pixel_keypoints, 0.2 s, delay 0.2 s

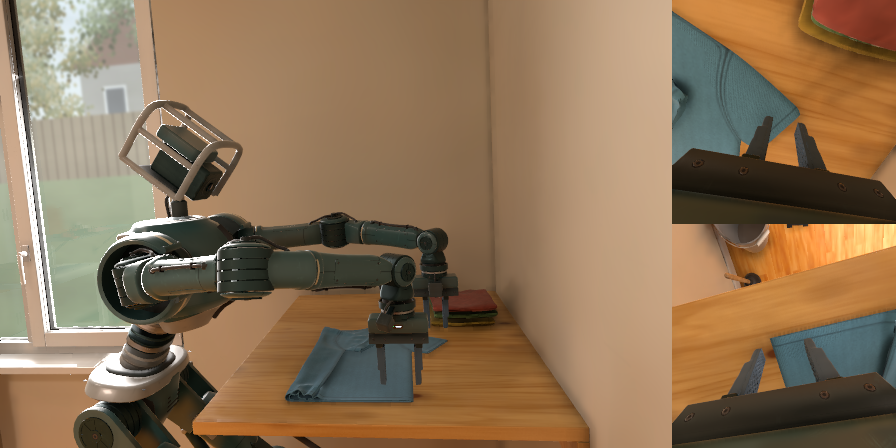R 124 293 963, 6 99 10, -99 4 16, 55. L 255 249 1268, 7 99 10, 99 -5 -15, 32. Base. Camera 451, -6 -99 -11

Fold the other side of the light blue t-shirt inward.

R560649503577740505550740501 L597588501609657501589658501 B500500500
